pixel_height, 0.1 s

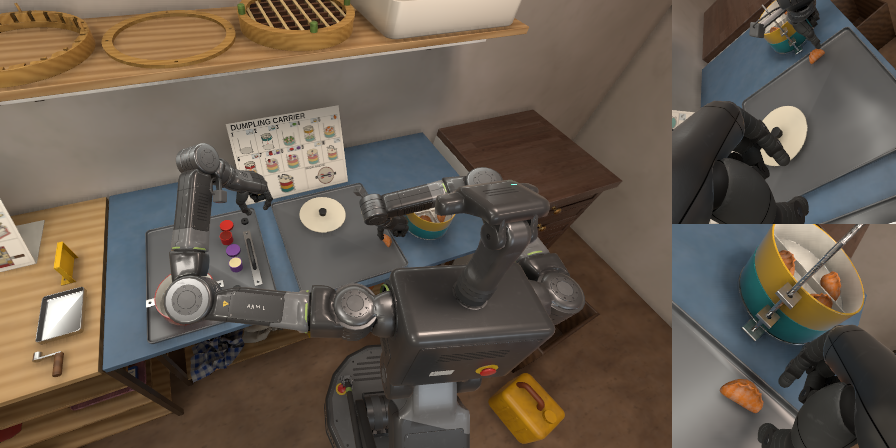R 225 909 692, 0 100 -1, 87 0 49, 22, tips 15 21 124, 15 73 125, 6 44 74, -10 40 66, -22 39 60. L -181 714 617, 0 100 0, -90 1 -43, 18, tips 15 -23 124, 15 -70 125, 6 -44 74, -10 -40 66, -22 -40 59. Base. Camera 985, 4 78 63, 100 -5 0

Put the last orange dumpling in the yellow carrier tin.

R388235042500500500495t500504499i500496500m500500499r500500499l501500499 L256208272500500500499t500501501i500500500m500501499r500500500l500500499 B500500500
